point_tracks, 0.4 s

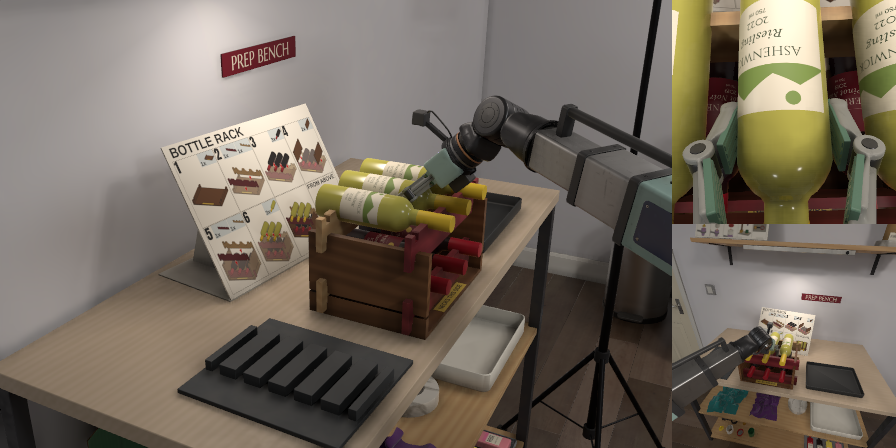R 123 -46 1323, -63 51 58, 48 -34 81, 59. Camera 642, 0 -93 -38
0: (452.8, 159.2, 1.253)
1: (394.9, 204.3, 1.290)
2: (412.8, 190.5, 1.355)

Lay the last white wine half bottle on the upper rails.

0: (452.6, 160.3, 1.254)
1: (393.7, 207.5, 1.285)
2: (414.3, 191.0, 1.362)
